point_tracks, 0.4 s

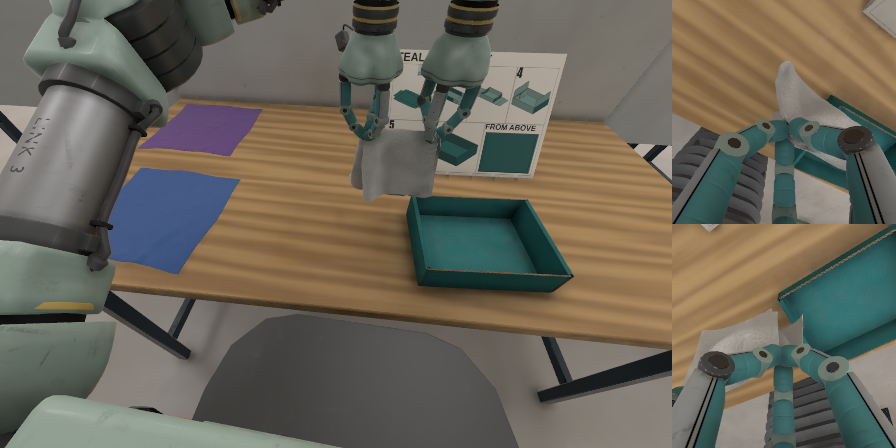R 174 -161 469, 0 65 76, 45 67 -59, 1, tips 0 -9 145, 3 0 146, -12 6 145. L 52 -167 475, 0 66 75, 55 -63 55, 3, tips 0 13 146, 4 -1 147, -9 -5 146. Base. Head 9 49. Camera 1278, 1 -66 -75
0: (457.5, 54.3, 0.378)
1: (430.0, 128.8, 0.475)
2: (438.0, 134.4, 0.463)
3: (0.000, -0.009, 0.145)
4: (0.003, 0.000, 0.146)
5: (-0.012, 0.006, 0.145)
10: (370.8, 52.6, 0.384)
11: (367.2, 126.5, 0.481)
12: (360.8, 132.2, 0.468)
13: (0.000, 0.013, 0.146)
14: (0.004, -0.001, 0.147)
15: (-0.009, -0.005, 0.146)
base: (0.000, 0.000, 0.000)
head: (0.150, 0.849)

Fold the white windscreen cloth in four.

0: (463.7, 54.9, 0.378)
1: (432.6, 128.1, 0.477)
2: (444.3, 136.4, 0.459)
3: (0.000, 0.006, 0.136)
4: (-0.020, -0.012, 0.127)
5: (0.009, -0.005, 0.131)
10: (377.0, 52.8, 0.383)
11: (372.8, 125.7, 0.483)
12: (364.0, 133.7, 0.465)
13: (0.000, -0.004, 0.136)
14: (-0.020, 0.012, 0.127)
15: (0.013, 0.008, 0.129)
base: (0.000, -0.101, 0.000)
head: (0.152, 0.850)
